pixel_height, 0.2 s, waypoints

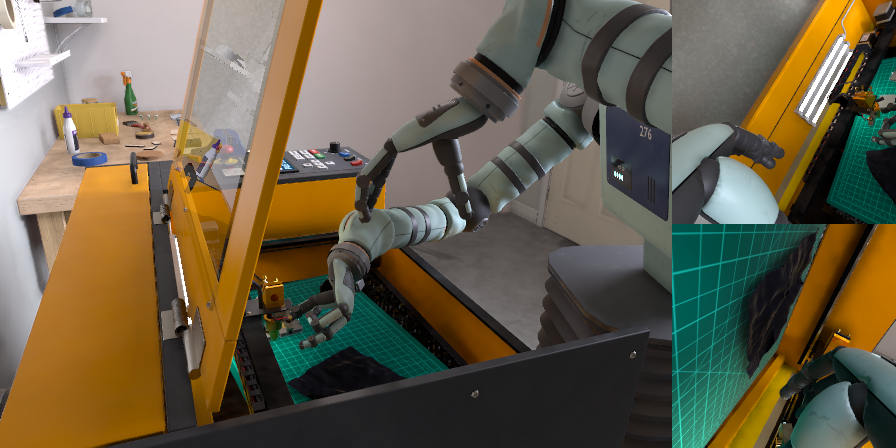R -52 405 638, -83 42 -37, 41 1 -91, 35, tips 12 6 104, 13 72 105, 5 36 62. L 80 177 501, 0 100 0, 100 0 -4, 81, tips 13 10 103, 18 -89 104, 3 -90 105. Camera 459, 0 36 93, 100 0 0

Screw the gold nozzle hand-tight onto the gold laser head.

R297329055t500500500i500500500m500500500 L415208282500500500500
